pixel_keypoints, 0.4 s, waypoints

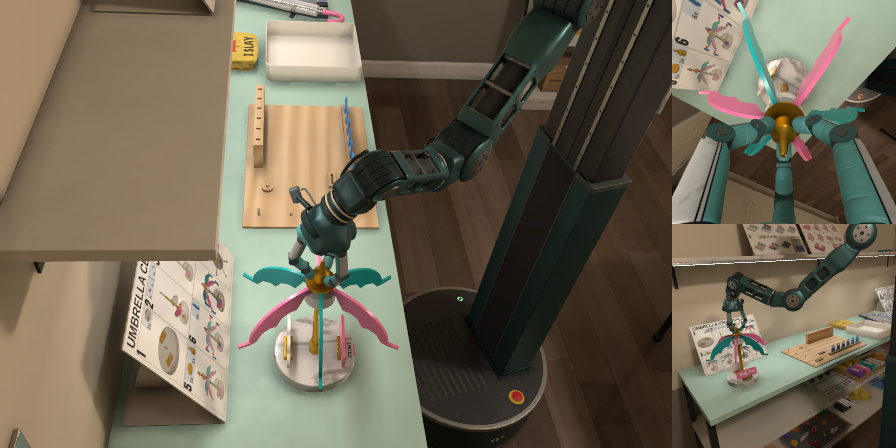R -24 85 1163, -9 68 73, 99 -5 16, 22, tips 0 -20 152, 17 10 152, -16 9 153. Base. Camera 1183, 7 -69 -72

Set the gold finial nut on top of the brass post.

R491504505478573504493572502t500508497i491492495m510492494 B500500500
